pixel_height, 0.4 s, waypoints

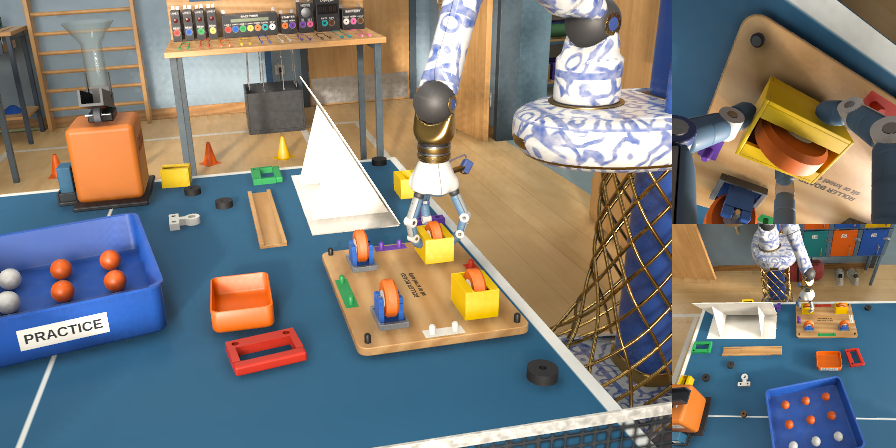R 158 512 1195, -1 100 0, 17 0 -99, 55, tips 0 -32 145, 31 19 145, -32 19 146. Base. Camera 566, -2 37 93, 100 5 0

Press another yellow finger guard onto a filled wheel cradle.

R432242038500500500485t500534482i457474471m544474471 B500500500
